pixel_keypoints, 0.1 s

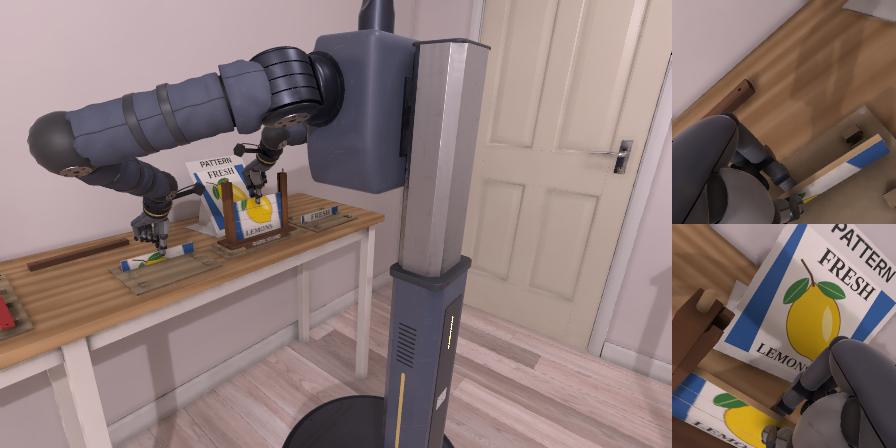R -248 -78 1122, 0 93 37, -70 -26 67, 1, tips 15 32 125, 17 51 126, 6 44 70, -10 41 63, -21 40 57. L -476 69 998, -1 94 33, 73 23 -64, 0, tips 15 -37 125, 16 -55 126, 7 -43 75, -9 -40 66, -21 -39 59. Base. Camera 435, 2 -95 -33

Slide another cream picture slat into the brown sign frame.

R415402500421462497416459502t500495500i498511501m500500501r500500501l500500500 L318473500t501497499i501504499m500500499r500500500l500500499 B500500500
